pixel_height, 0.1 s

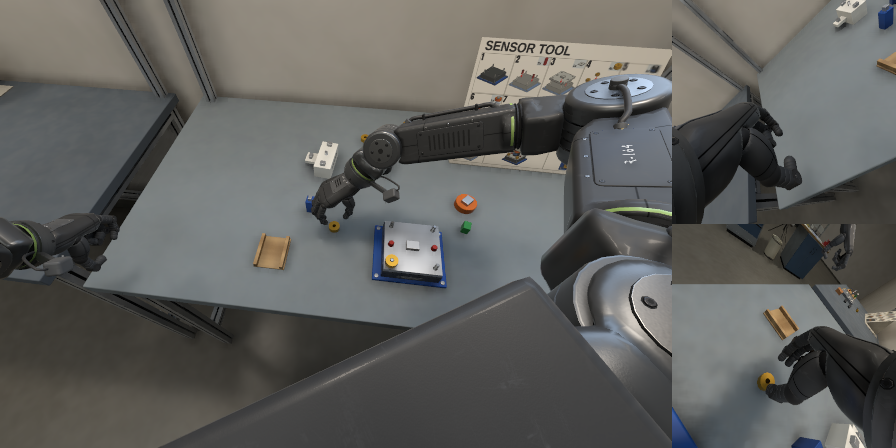R -1 524 353, 1 100 0, -98 1 -22, 35, tips 13 16 104, 18 63 105, 4 64 105, -11 64 102, -23 66 92. L -406 452 234, 0 100 0, -1 0 -100, 20, tips 14 -17 90, 14 -62 92, 5 -36 62, -8 -34 55, -18 -32 50. Base. Head -23 57. Camera 584, 0 84 54, 100 0 0

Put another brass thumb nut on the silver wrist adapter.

R332216054501499500501t500500500i500500500m500500500r500500500l500500500 L110249132500500500501t500501501i501500500m500500500r500500500l501500499 B500500500
